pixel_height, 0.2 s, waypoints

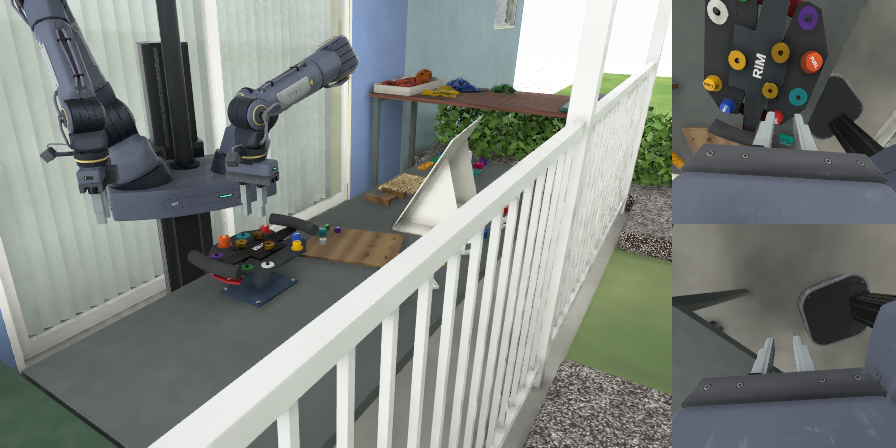R -523 438 1083, 0 100 0, -20 0 98, 27. L -187 437 1113, 0 100 -1, -93 0 37, 26. Base. Camera 597, 0 39 92, 100 0 0

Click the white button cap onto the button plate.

R102215158500500500500 L275205155501500500500 B500500500
